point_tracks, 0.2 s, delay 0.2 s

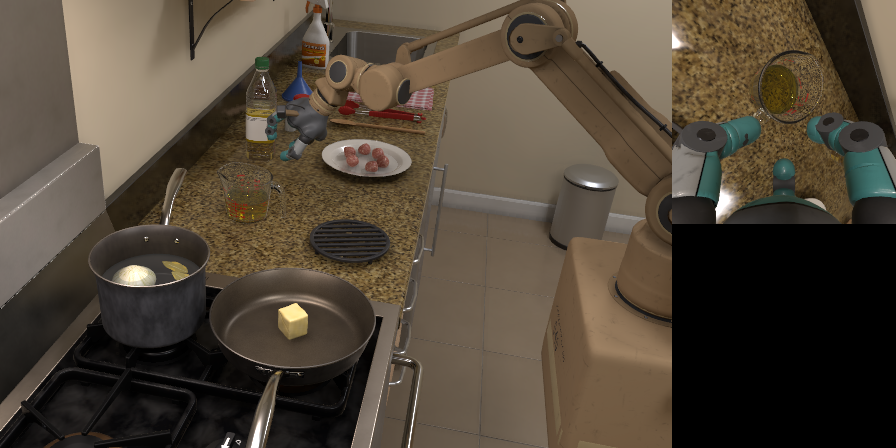R -111 -177 1574, -62 60 50, -14 -71 69, 47, tips 0 -34 119, 29 17 119, -29 17 119. Camera 1728, 6 -87 -49
0: (318.1, 105.5, 1.514)
1: (286.2, 152.6, 1.551)
2: (283.3, 133.3, 1.597)
3: (0.000, -0.034, 0.119)
4: (0.029, 0.017, 0.119)
5: (-0.029, 0.017, 0.119)

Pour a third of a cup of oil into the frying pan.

0: (312.7, 117.3, 1.539)
1: (280.8, 163.4, 1.572)
2: (275.6, 143.1, 1.615)
3: (0.000, -0.034, 0.120)
4: (0.029, 0.017, 0.120)
5: (-0.029, 0.017, 0.120)
